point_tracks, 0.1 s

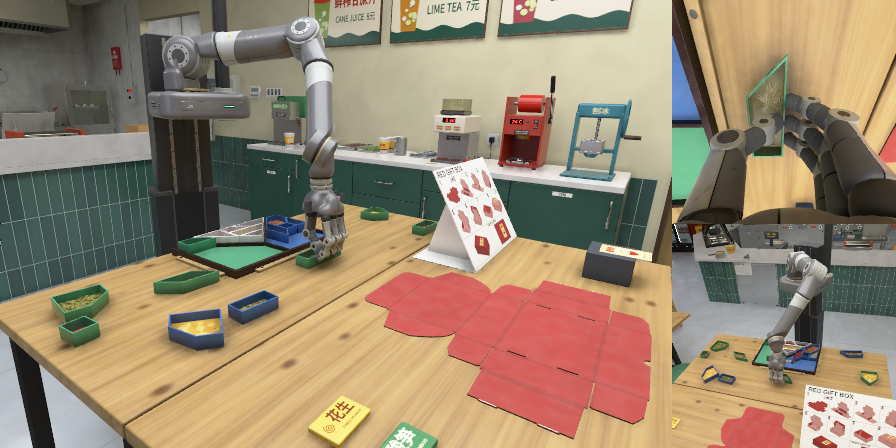R -36 74 1195, 2 97 25, 79 13 -59, 0, tips 0 -12 176, 30 9 178, 0 9 177, -30 9 178. Base. Camera 448, 2 -96 -28
0: (321.0, 207.7, 1.165)
1: (319.5, 248.9, 1.201)
2: (325.1, 250.1, 1.189)
3: (0.000, -0.012, 0.176)
4: (0.030, 0.009, 0.178)
5: (0.000, 0.009, 0.177)
6: (-0.030, 0.009, 0.178)
base: (0.000, 0.000, 0.000)

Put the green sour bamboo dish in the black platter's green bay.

0: (320.9, 200.9, 1.160)
1: (319.3, 242.5, 1.196)
2: (325.0, 243.7, 1.184)
3: (0.000, 0.005, 0.168)
4: (0.030, 0.000, 0.174)
5: (0.000, 0.002, 0.175)
6: (-0.030, -0.001, 0.174)
